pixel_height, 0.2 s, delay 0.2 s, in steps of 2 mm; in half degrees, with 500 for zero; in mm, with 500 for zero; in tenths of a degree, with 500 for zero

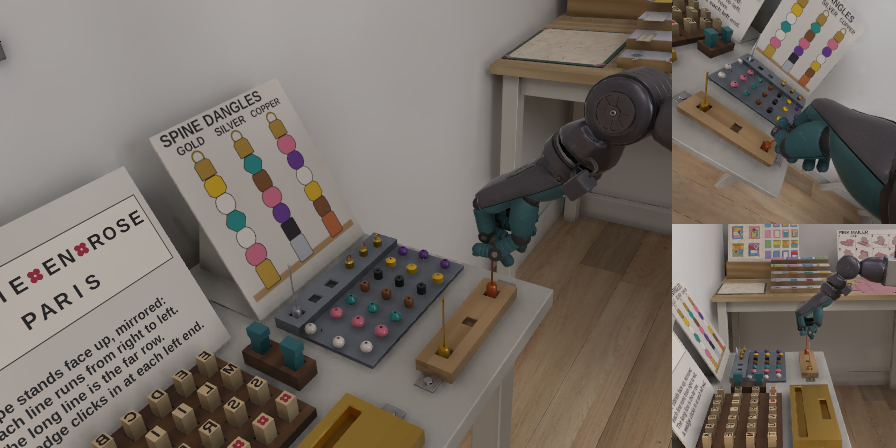R 154 440 615, -3 100 -5, -80 0 60, 0, tips 37 70 96, 20 40 112, 6 31 96, -8 27 80, -18 28 68. Base. Camera 1300, -5 51 86, 99 11 0

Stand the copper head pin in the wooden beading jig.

R502263427500500500501t500500499i500500500m500500500r500500500l500500500 B500500500
